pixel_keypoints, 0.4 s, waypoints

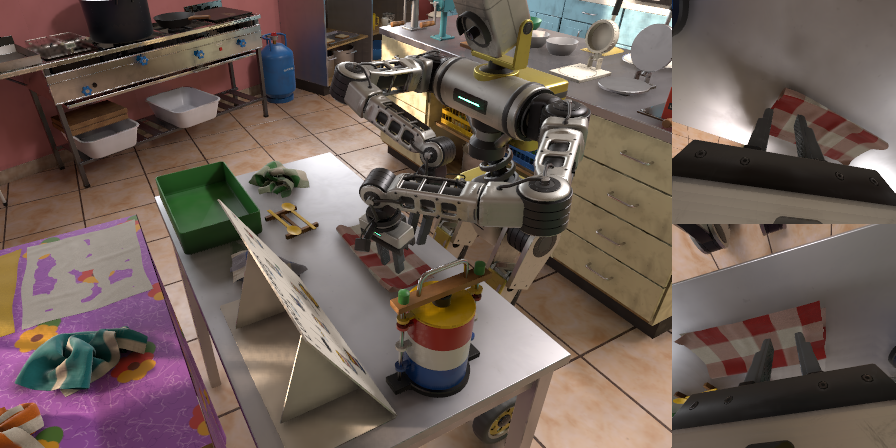R 189 26 1178, -14 87 48, 45 49 -75, 31. L 122 84 1086, 20 73 65, -66 -39 64, 31. Base. Camera 757, -4 -83 -56

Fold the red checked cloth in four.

R599476476581536477593553476 L544509527547560524559578519 B499500500
